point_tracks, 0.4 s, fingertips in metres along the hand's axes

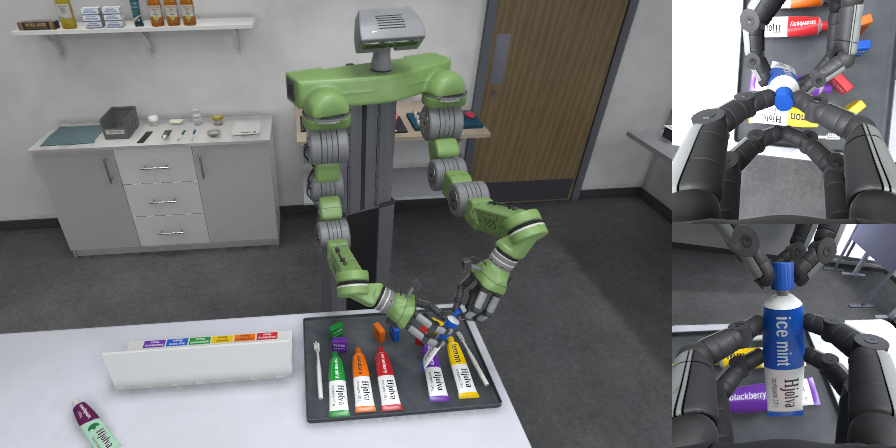R 265 261 1152, 89 45 2, -15 32 -94, 29, tips 18 -23 145, 18 23 146, -18 25 146, -18 -26 146. L 312 216 1135, -44 83 36, -14 -46 88, 12, tips 18 13 146, 18 -14 146, -18 -6 143, -18 4 143. Base. Camera 1005, -1 -84 -55
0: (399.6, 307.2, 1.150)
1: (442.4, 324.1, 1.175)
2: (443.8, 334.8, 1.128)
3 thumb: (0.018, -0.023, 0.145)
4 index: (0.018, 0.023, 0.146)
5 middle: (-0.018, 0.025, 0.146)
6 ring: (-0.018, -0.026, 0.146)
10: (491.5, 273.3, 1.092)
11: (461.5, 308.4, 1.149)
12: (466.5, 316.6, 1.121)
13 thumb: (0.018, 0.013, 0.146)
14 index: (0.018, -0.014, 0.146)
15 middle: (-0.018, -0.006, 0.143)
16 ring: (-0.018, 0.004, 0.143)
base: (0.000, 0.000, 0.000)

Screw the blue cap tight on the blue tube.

0: (399.7, 308.5, 1.142)
1: (442.4, 325.1, 1.167)
2: (444.2, 332.9, 1.135)
3 thumb: (0.018, -0.012, 0.142)
4 index: (0.018, 0.009, 0.141)
5 middle: (-0.018, 0.007, 0.141)
6 ring: (-0.018, -0.009, 0.140)
10: (491.8, 276.2, 1.078)
11: (465.6, 314.9, 1.130)
12: (462.2, 316.3, 1.114)
13 thumb: (0.018, -0.002, 0.139)
14 index: (0.018, 0.008, 0.136)
15 middle: (-0.018, 0.007, 0.137)
16 ring: (-0.018, -0.009, 0.135)
